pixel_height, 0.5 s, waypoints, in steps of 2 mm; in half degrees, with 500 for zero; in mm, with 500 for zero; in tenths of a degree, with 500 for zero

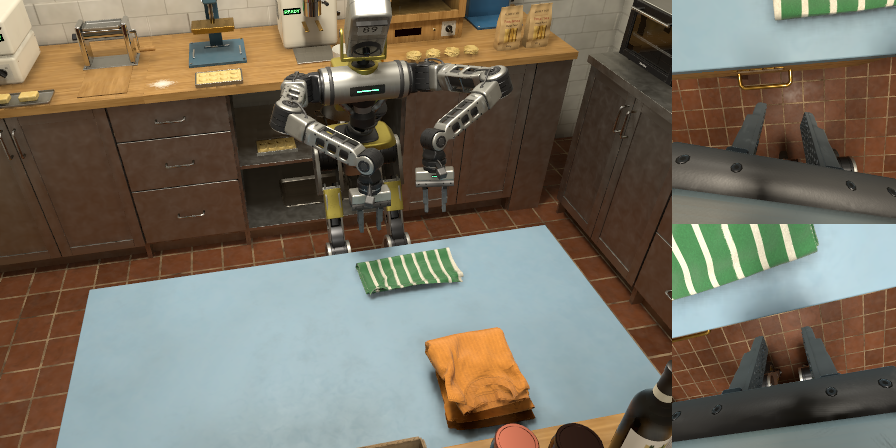R 73 1039 1306, 1 99 -10, -98 0 -18, 40. L 273 1041 1394, 6 96 -28, -99 9 11, 40. Base. Camera 1932, -2 62 79, 100 2 0

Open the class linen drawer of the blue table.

R369225447 L441203437470555483500 B500500500
